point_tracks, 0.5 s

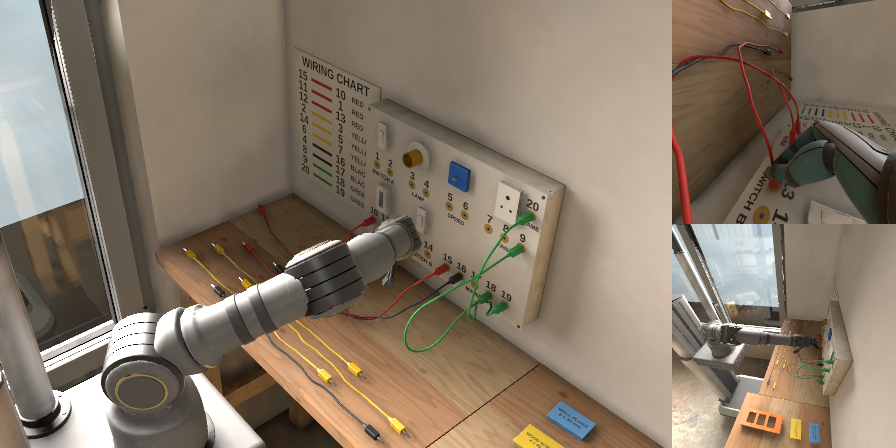R 131 50 1444, 53 33 78, -65 -43 62, 0, tips 17 30 106, 14 43 105, 5 38 53. Base. Camera 993, 0 -82 -57
0: (371.3, 228.6, 1.350)
1: (404.3, 250.6, 1.438)
2: (397.2, 246.0, 1.450)
3: (0.017, 0.030, 0.106)
4: (0.014, 0.043, 0.105)
5: (0.005, 0.038, 0.053)
base: (0.000, 0.000, 0.000)

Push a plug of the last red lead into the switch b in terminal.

0: (371.6, 230.6, 1.349)
1: (405.9, 253.3, 1.434)
2: (396.3, 247.1, 1.451)
3: (0.012, 0.023, 0.104)
4: (0.012, 0.057, 0.106)
5: (0.005, 0.037, 0.060)
base: (0.001, 0.000, 0.000)
